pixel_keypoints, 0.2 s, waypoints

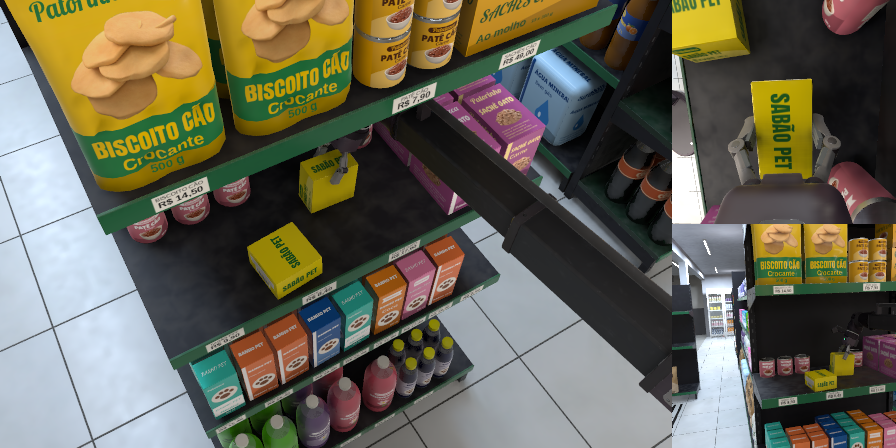R -19 -106 1223, -42 70 59, -50 -71 49, 54. Camera 2064, 1 -58 -81

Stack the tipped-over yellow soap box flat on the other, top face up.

R523345493498434491480396486
